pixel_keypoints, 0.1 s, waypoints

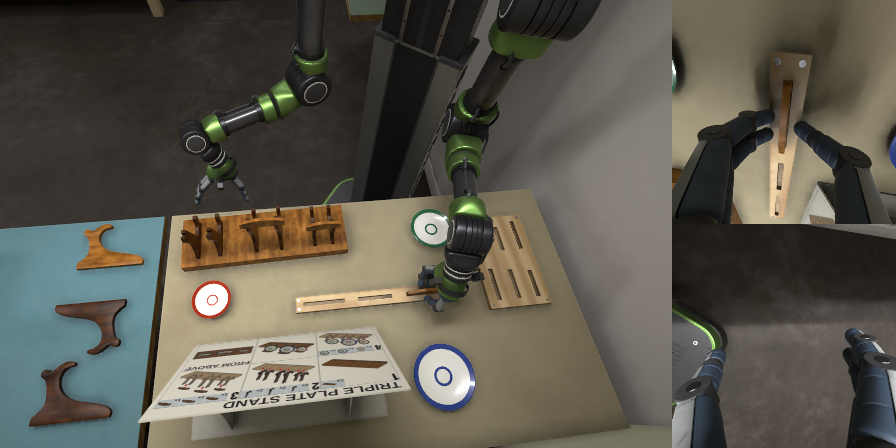R -361 -83 1149, -21 68 71, -95 3 -32, 126, tips 0 -75 146, 12 74 147, -12 74 147. L 229 168 909, -20 35 91, 8 94 -34, 21, tips 0 20 146, 12 -18 146, -12 -19 147. Base. Camera 1759, 4 -46 -89

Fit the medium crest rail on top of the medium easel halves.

R386416501410459501362460501 L613583502591608503588589501t500495500i500504500m500504500 B500500500
